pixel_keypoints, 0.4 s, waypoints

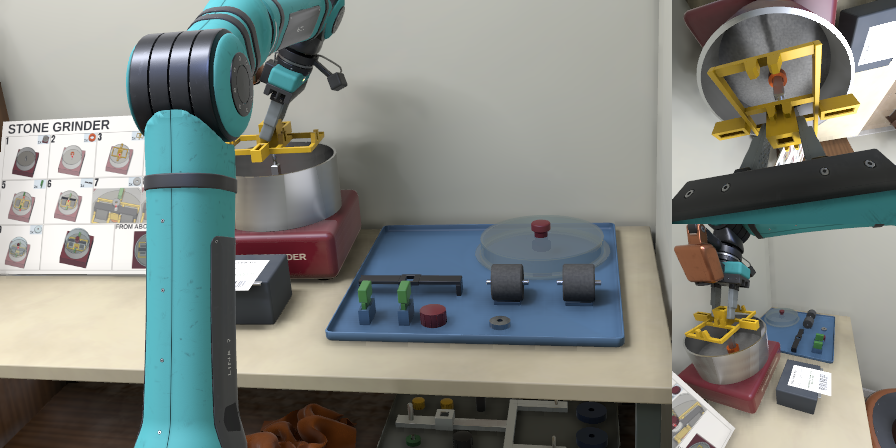R -114 -164 1573, -35 84 41, -21 36 -91, 36. Camera 1369, -11 -93 -34

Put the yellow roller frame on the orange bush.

R459287507437378496435382517
